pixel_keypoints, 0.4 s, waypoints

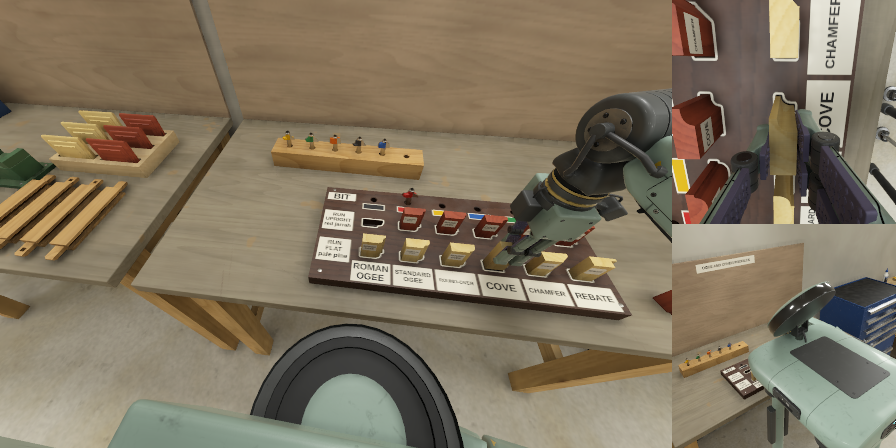R 315 49 454, 1 61 79, -12 79 -60, 18. Base. Head 9 52. Camera 471, 0 -62 -78

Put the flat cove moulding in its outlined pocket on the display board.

R710480521667535505670550529 B500500500
